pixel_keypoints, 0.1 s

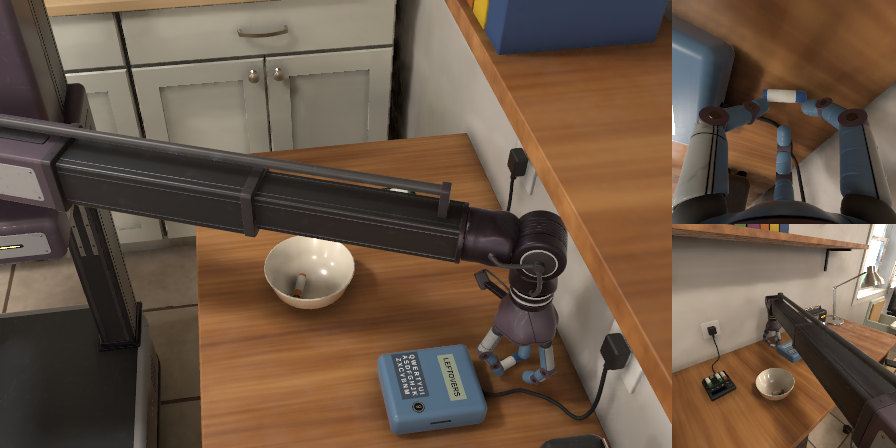R 275 215 1149, 4 76 65, 99 -10 6, 38, tips 0 -28 146, 25 18 146, -19 11 144. Camera 976, 0 -72 -69

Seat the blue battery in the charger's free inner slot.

R690624495667707495694703495t500507498i494493498m501499499
